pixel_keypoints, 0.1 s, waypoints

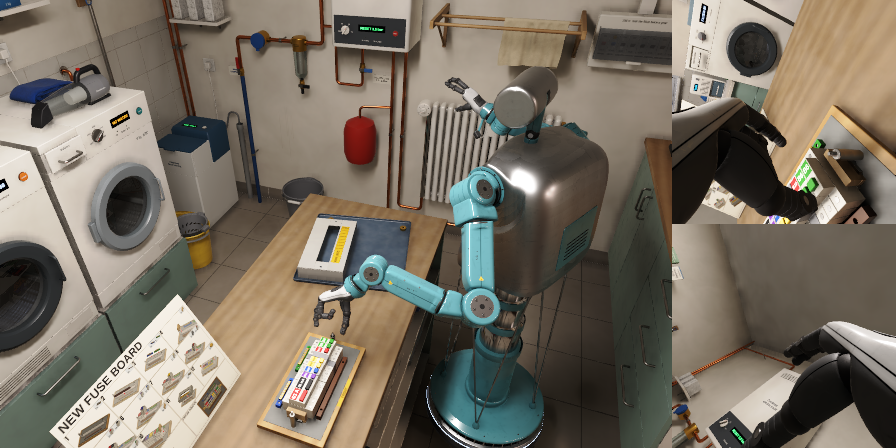R 448 -487 1892, -52 -29 81, -43 -73 -53, 96, tips 15 -12 123, 21 106 124, 4 106 125. L -18 285 1385, -14 97 21, 92 20 -33, 41, tips 16 -7 124, 15 -86 125, 6 -41 70. Base. Camera 2014, -3 -81 -58

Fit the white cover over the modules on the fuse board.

R639312500620328500611289500t500500500i500500500m500500500 L498584493502649495484641493t500499500i500501500m500499503 B500500500
